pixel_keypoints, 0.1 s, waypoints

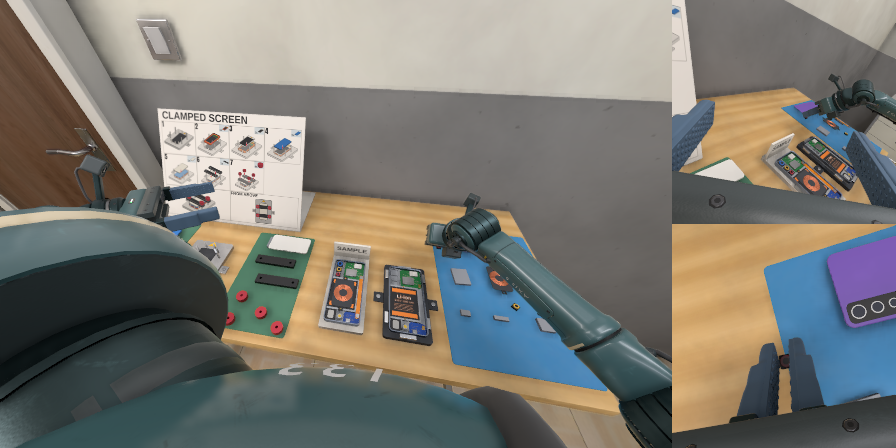R 279 50 628, 13 19 97, 97 16 -16, 10. L -234 -45 432, 89 -26 38, 46 48 -75, 110. Base. Camera 513, 0 -73 -68

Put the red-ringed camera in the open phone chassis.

R595543413578547429587549430 L294487500 B500499500
